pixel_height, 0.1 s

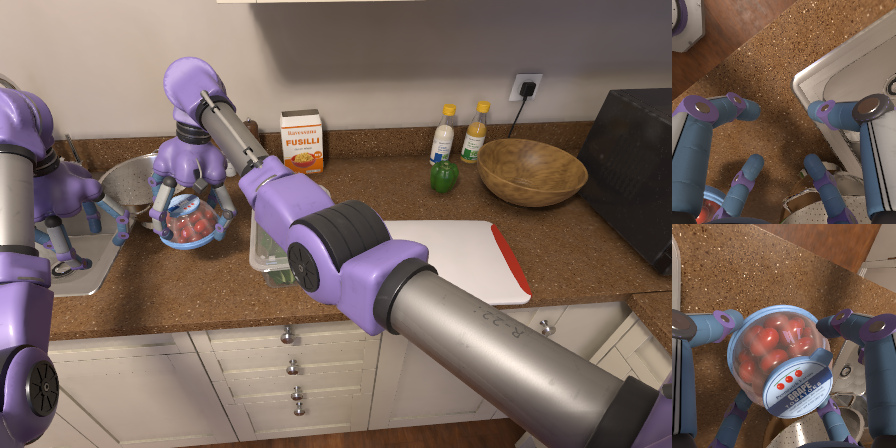R -305 479 579, -26 96 -12, -90 -20 38, 110, tips 0 -73 179, 61 0 178, 0 57 178, -65 0 179. L -493 497 524, -2 100 5, -96 -1 -27, 80, tips 0 50 179, 49 0 179, 0 -50 179, -50 0 179. Camera 625, 0 65 76, 100 0 0

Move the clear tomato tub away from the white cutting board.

R191234099501500501485t500518498i470501492m500474492r531500493 L088242128500500500499i500500500m500500500r500500500
